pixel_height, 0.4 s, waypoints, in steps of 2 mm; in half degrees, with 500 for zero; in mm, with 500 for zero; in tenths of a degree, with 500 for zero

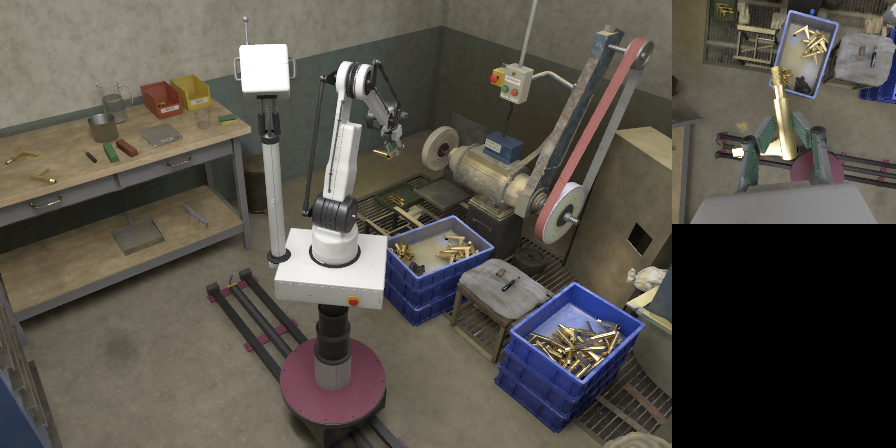R 274 1128 2062, 19 94 28, 81 0 -58, 25. Base. Camera 2179, 0 60 80, 100 -1 0

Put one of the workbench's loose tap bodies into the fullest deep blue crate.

R393150526500500500475 B410414361
